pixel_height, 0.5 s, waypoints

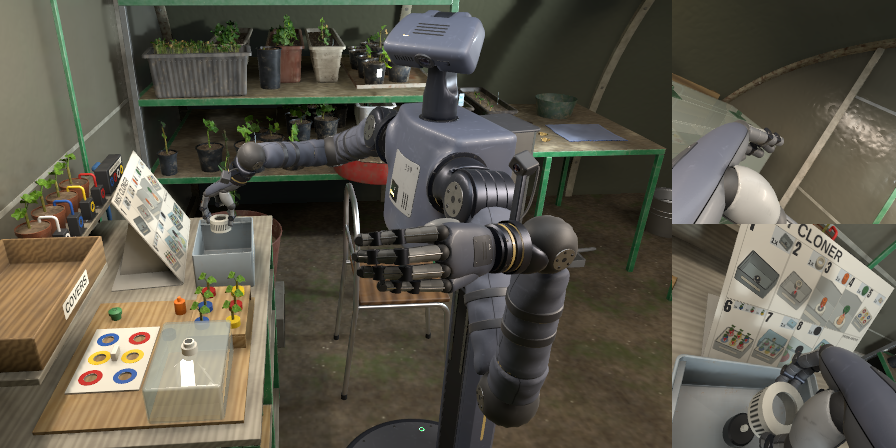R -323 665 1414, -1 100 0, -93 0 36, 49, tips 15 13 124, 24 77 125, 7 78 125, -10 43 56, -22 41 51. L 48 298 577, -96 13 23, 27 36 89, 96, tips 15 12 123, 21 -106 124, 4 -106 125, -13 -107 122, -28 -104 102. Base. Camera 828, 0 43 90, 100 0 0

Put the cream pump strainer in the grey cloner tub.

R222218161501504499485t501523496i499489498m500488497r500500500l500500500 L375241530500500500500 B500500500
